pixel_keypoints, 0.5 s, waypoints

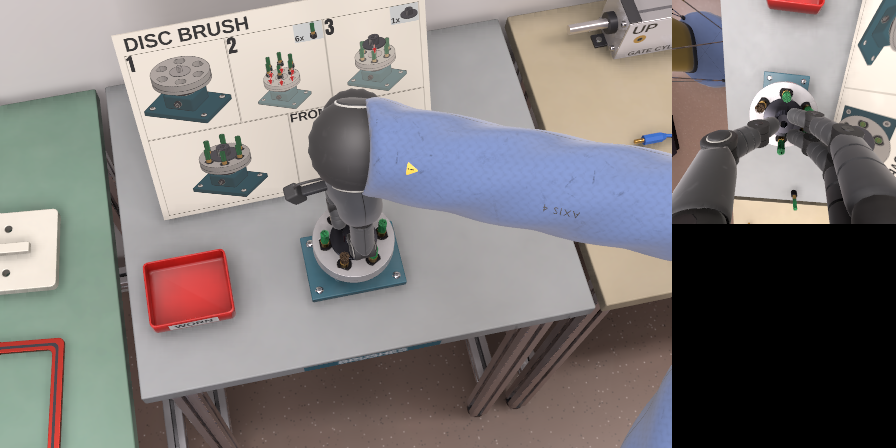R 22 2 1179, 0 41 91, -24 -89 40, 9, tips 0 -17 177, 15 13 178, -15 15 178. Base. Camera 2098, -1 -40 -92

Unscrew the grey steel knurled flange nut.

R517441501517510502514490499t500533483i500474489m500475489
